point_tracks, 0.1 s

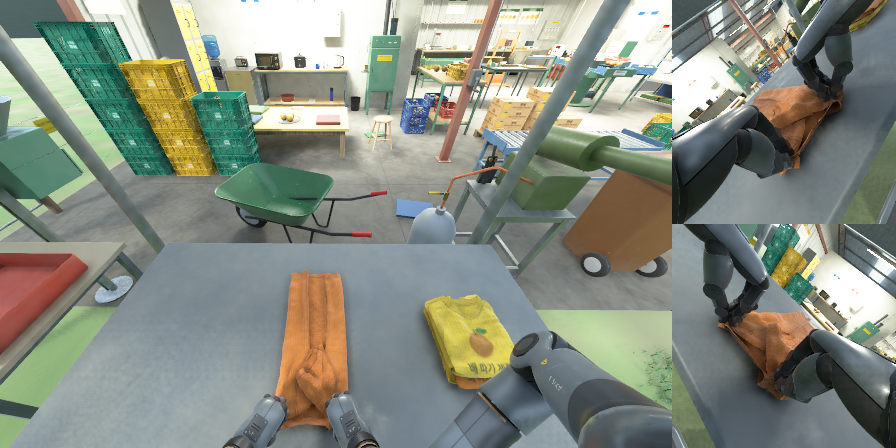R -1 481 566, -10 60 80, -41 -75 51, 0, tips 16 39 124, 24 52 125, 6 51 126, -13 47 121. L -136 486 560, 9 60 79, -41 75 -52, 0, tips 16 -38 124, 24 -50 125, 6 -50 126, -13 -48 121. Base. Head 0 42. Camera 761, 0 -74 -67
0: (340.0, 418.0, 0.470)
1: (336.2, 418.1, 0.560)
2: (333.0, 408.6, 0.571)
3: (0.016, 0.039, 0.124)
4: (0.024, 0.052, 0.125)
5: (0.006, 0.051, 0.126)
6: (-0.013, 0.047, 0.121)
10: (264.5, 422.0, 0.465)
11: (278.5, 421.9, 0.555)
12: (282.8, 412.4, 0.566)
13: (0.016, -0.038, 0.124)
14: (0.024, -0.050, 0.125)
15: (0.006, -0.050, 0.126)
16: (-0.013, -0.048, 0.121)
base: (0.000, 0.000, 0.000)
head: (-0.001, 0.733)

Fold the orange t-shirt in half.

0: (340.0, 408.1, 0.470)
1: (336.2, 410.9, 0.559)
2: (333.0, 401.6, 0.570)
3: (0.023, 0.080, 0.100)
4: (0.022, 0.027, 0.112)
5: (0.006, 0.035, 0.117)
6: (-0.012, 0.048, 0.121)
10: (264.5, 412.7, 0.465)
11: (278.3, 415.3, 0.553)
12: (282.6, 405.7, 0.564)
13: (0.024, -0.080, 0.100)
14: (0.022, -0.025, 0.111)
15: (0.006, -0.035, 0.117)
